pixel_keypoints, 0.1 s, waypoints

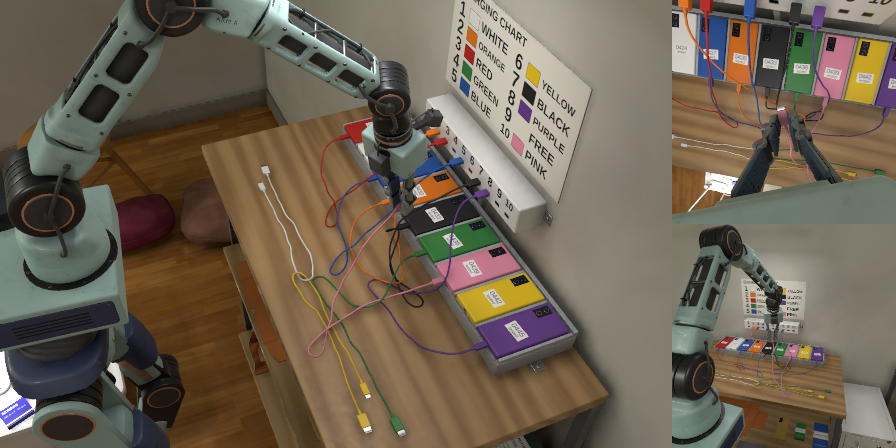R 121 -43 1310, 14 58 80, 72 50 -49, 15. Base. Camera 1087, -1 -70 -71

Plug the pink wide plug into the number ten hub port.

R617406462618468460625479463 B500500500
